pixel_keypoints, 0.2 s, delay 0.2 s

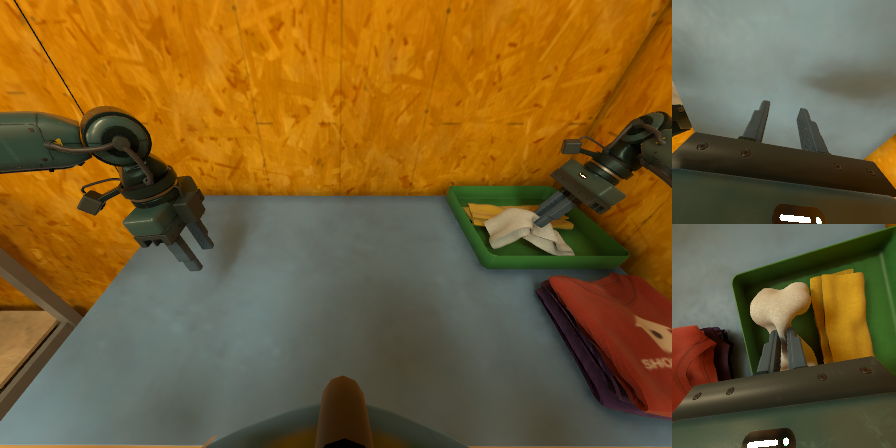R 441 -12 567, -47 67 57, 2 -64 77, 10. L -235 50 451, 14 75 64, 3 -65 76, 39. Base. Camera 1245, 0 -76 -65

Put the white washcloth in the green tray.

R757436511703503517697493508
